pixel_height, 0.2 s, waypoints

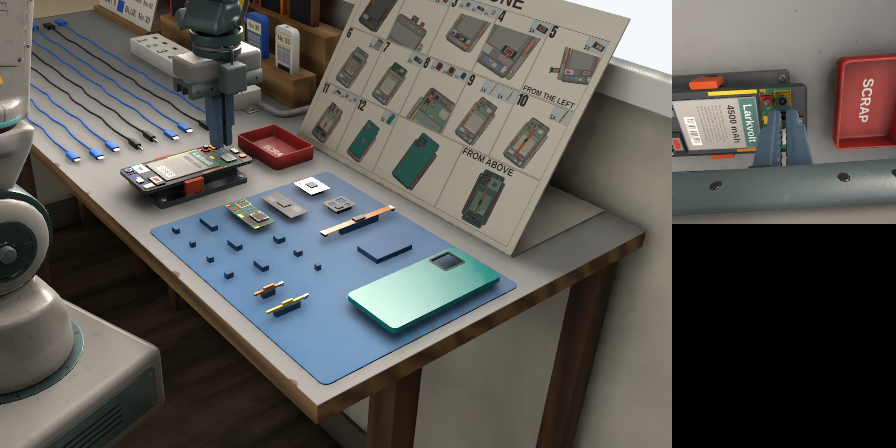R -144 461 1017, 0 100 0, 76 0 65, 4. Camera 509, 2 50 86, 100 -3 0

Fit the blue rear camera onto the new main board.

R220142038500499500496
